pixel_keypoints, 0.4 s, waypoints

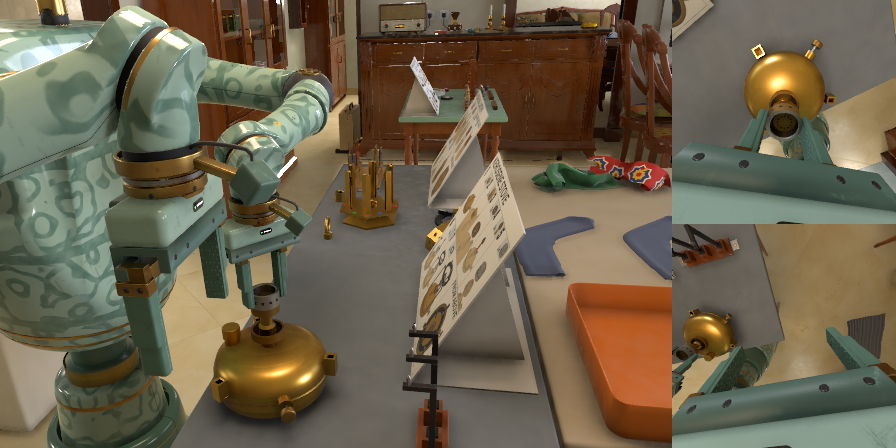R -127 82 486, 5 92 38, -19 38 -91, 110. L -106 102 822, 5 93 38, -80 26 -54, 43. Base. Camera 571, -4 -92 -38

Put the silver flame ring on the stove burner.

R342444516381599478340679555 L420489500403615494451588506 B500500500
